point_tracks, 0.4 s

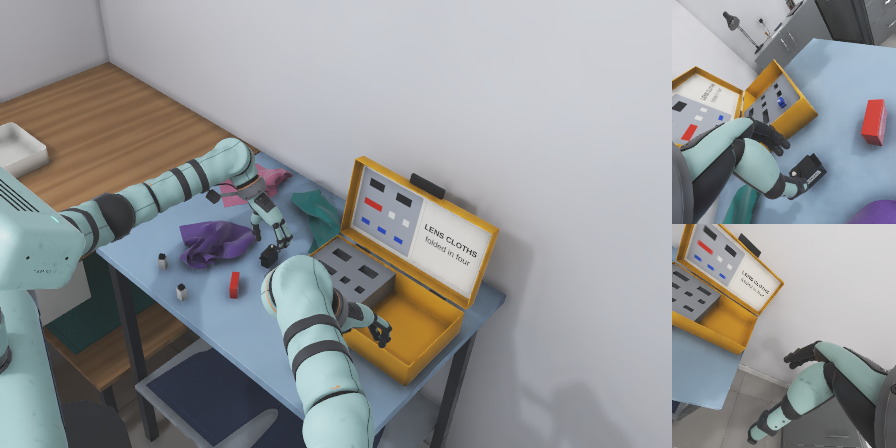R 21 186 1054, -6 76 65, 90 -25 37, 81, tips 13 -10 103, 18 89 104, 3 90 105. L -147 39 1543, -5 76 65, -86 -37 36, 43, tips 13 -11 104, 18 -66 105, 3 -67 105. Base. Camera 1910, 6 -76 -65
0: (355.2, 291.2, 0.976)
1: (318.7, 357.4, 1.036)
2: (378.5, 336.6, 1.072)
3: (0.013, -0.010, 0.103)
4: (0.018, 0.089, 0.104)
5: (0.003, 0.090, 0.105)
10: (267.7, 197.9, 1.465)
11: (256.5, 235.5, 1.554)
12: (280.0, 246.2, 1.532)
13: (0.013, -0.011, 0.104)
14: (0.018, -0.066, 0.105)
15: (0.003, -0.067, 0.105)
base: (0.000, 0.000, 0.000)

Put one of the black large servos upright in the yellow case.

0: (355.1, 291.5, 0.976)
1: (318.7, 357.6, 1.035)
2: (378.4, 336.7, 1.072)
10: (267.7, 200.3, 1.469)
11: (256.3, 237.6, 1.558)
12: (280.0, 248.3, 1.535)
14: (0.017, -0.067, 0.105)
